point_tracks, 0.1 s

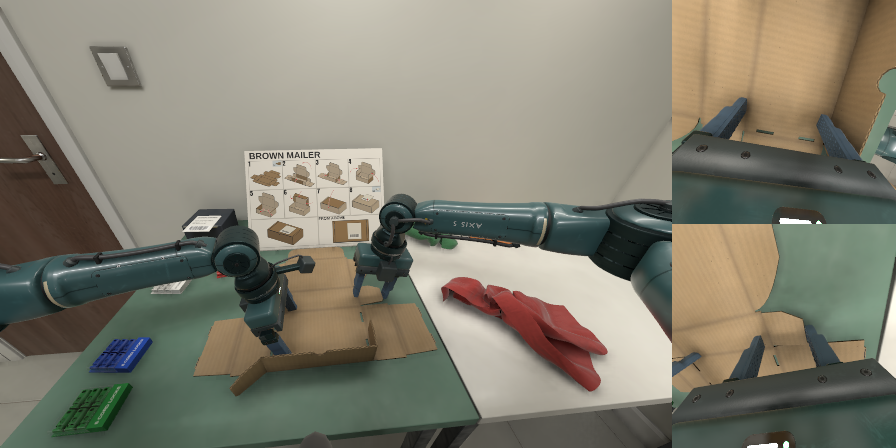R 81 156 520, -17 85 51, 98 11 15, 58. L -94 209 448, 26 81 53, 9 52 -85, 99. Base. Camera 429, 0 -85 -52
0: (384.4, 249.8, 0.459)
1: (353.5, 289.4, 0.514)
2: (385.8, 291.4, 0.526)
10: (262.1, 288.0, 0.385)
11: (285.1, 358.0, 0.398)
12: (290.2, 303.0, 0.499)
base: (0.000, 0.000, 0.000)

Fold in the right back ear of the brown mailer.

0: (391.0, 246.5, 0.457)
1: (352.0, 283.5, 0.504)
2: (382.0, 289.5, 0.522)
10: (264.3, 295.3, 0.392)
11: (286.5, 364.4, 0.404)
12: (291.4, 308.2, 0.506)
